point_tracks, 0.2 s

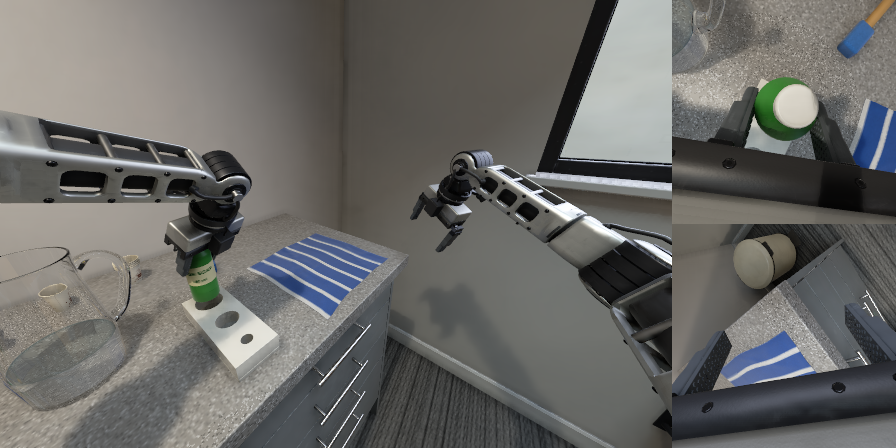R 252 19 620, -15 68 72, 36 71 -60, 110. L -271 73 439, -51 67 54, 41 -35 84, 49. Base. Head -21 23. Camera 667, 0 -92 -39
0: (448.3, 196.7, 0.534)
1: (412.9, 213.7, 0.659)
2: (441.3, 248.2, 0.581)
10: (209.9, 218.3, 0.375)
11: (212.1, 252.0, 0.468)
12: (179.3, 269.4, 0.410)
base: (0.000, 0.000, 0.000)
head: (-0.366, 0.401)

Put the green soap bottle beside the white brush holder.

0: (448.4, 196.7, 0.534)
1: (413.0, 213.7, 0.659)
2: (441.4, 248.2, 0.581)
10: (211.1, 221.2, 0.377)
11: (211.0, 255.2, 0.466)
12: (183.3, 270.2, 0.416)
